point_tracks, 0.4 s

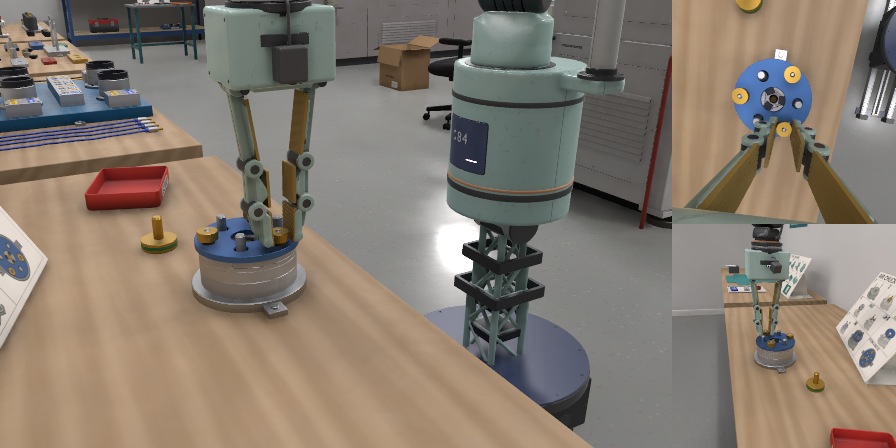R -68 -4 773, 1 93 37, 88 -18 43, 24. Camera 1231, -1 -93 -37
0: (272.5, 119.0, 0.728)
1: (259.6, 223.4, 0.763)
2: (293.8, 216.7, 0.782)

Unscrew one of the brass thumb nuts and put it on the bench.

0: (272.7, 119.0, 0.728)
1: (269.7, 225.2, 0.758)
2: (284.1, 215.0, 0.787)
